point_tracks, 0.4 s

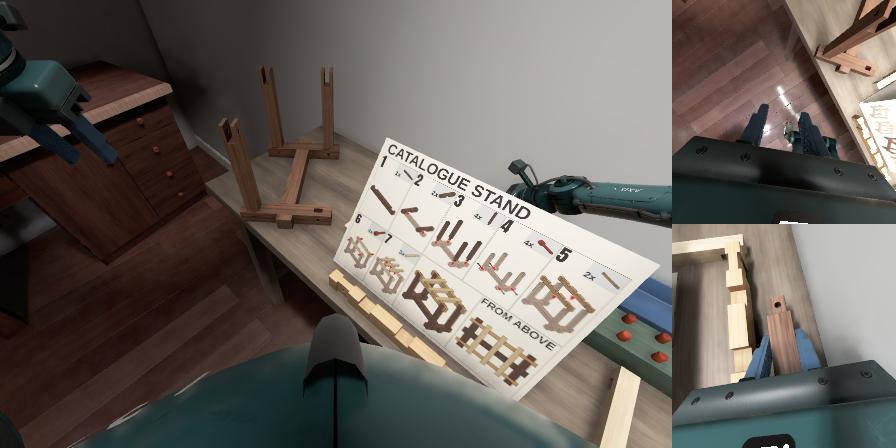R 375 -38 729, -40 8 91, 69 -62 37, 32. L -351 -100 391, 0 45 89, 100 -1 0, 43. Base. Head 0 48. Camera 1351, 0 -67 -74
0: (524.4, 201.6, 0.620)
1: (472.5, 214.6, 0.719)
2: (482.5, 202.8, 0.738)
10: (-7.3, 72.4, 0.284)
11: (108.8, 152.1, 0.391)
12: (64.4, 152.4, 0.391)
base: (0.000, 0.000, 0.000)
head: (-0.001, 0.837)

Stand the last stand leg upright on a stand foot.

0: (533.9, 178.2, 0.568)
1: (477.9, 194.0, 0.668)
2: (481.5, 189.5, 0.677)
10: (-7.5, 72.4, 0.284)
11: (108.7, 152.1, 0.391)
12: (64.3, 152.3, 0.391)
head: (-0.003, 0.835)
